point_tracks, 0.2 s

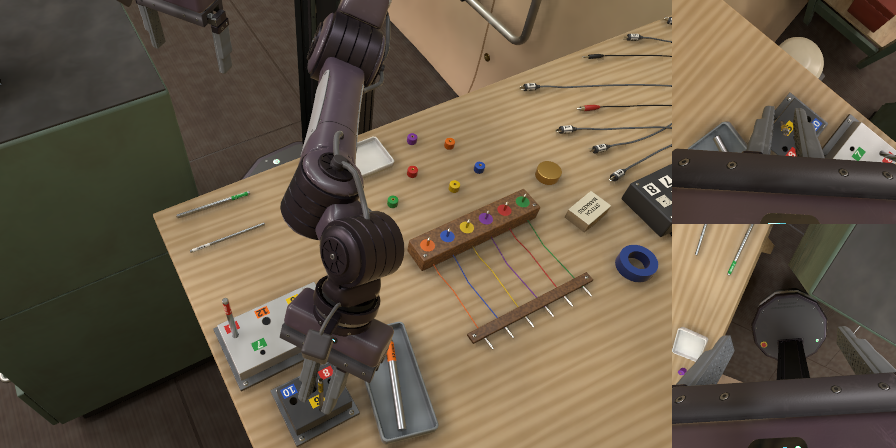R -214 -256 881, -1 58 82, -89 -38 26, 110. L -20 200 697, -22 84 49, -88 -39 26, 20. Camera 784, 1 -58 -81
0: (172.2, -25.4, 0.783)
1: (226.6, 63.1, 0.864)
2: (154.1, 36.0, 0.898)
10: (340.7, 315.3, 0.638)
11: (302.7, 386.3, 0.702)
12: (332.8, 402.1, 0.691)

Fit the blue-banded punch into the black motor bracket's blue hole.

0: (172.2, -25.4, 0.783)
1: (226.6, 63.1, 0.864)
2: (154.1, 36.1, 0.898)
10: (340.8, 313.7, 0.635)
11: (302.6, 385.2, 0.699)
12: (332.9, 401.1, 0.689)
